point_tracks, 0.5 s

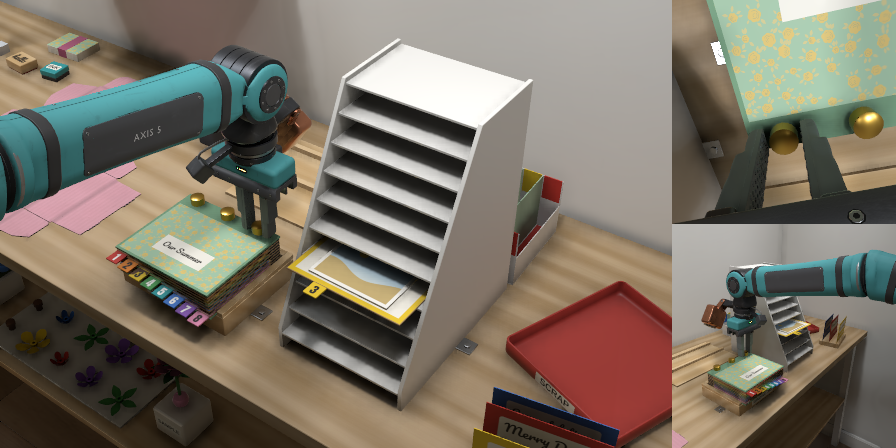R -109 -1 1269, 2 78 62, -82 -35 46, 26. Base. Camera 884, -2 -78 -62
0: (251.4, 151.7, 1.195)
1: (270.5, 228.2, 1.259)
2: (245.0, 216.9, 1.280)
base: (0.000, 0.000, 0.000)

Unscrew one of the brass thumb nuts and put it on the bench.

0: (250.6, 151.6, 1.195)
1: (264.3, 223.2, 1.267)
2: (250.5, 221.5, 1.271)
